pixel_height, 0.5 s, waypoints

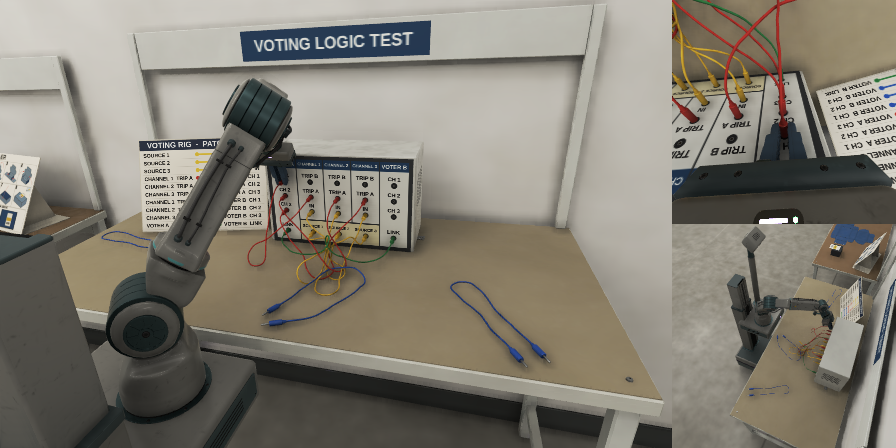R -169 342 1157, 12 89 44, -96 -1 27, 10. Base. Camera 544, -2 39 92, 100 4 0

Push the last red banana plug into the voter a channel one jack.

R280179204500499500517 B500500500
